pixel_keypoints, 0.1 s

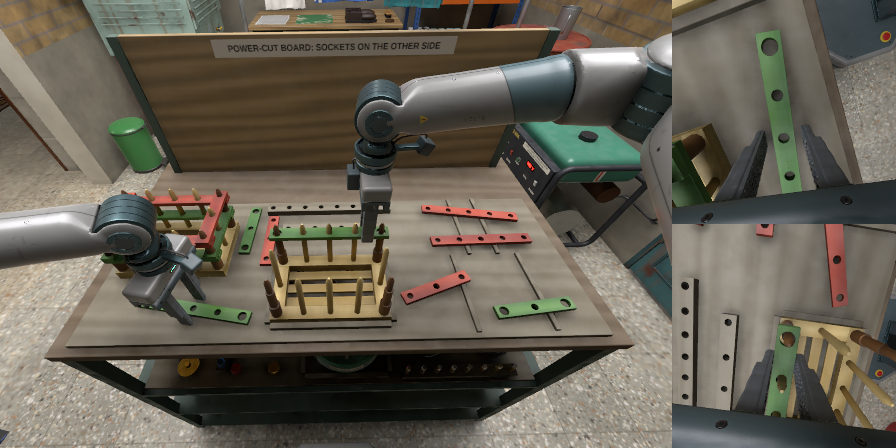R 65 13 611, 0 68 73, 1 73 -68, 27. L -305 177 616, 1 68 73, -16 72 -67, 46. Base. Camera 594, -1 -68 -73

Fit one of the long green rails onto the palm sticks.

R534445507530505491529516521 L332576500 B500500500
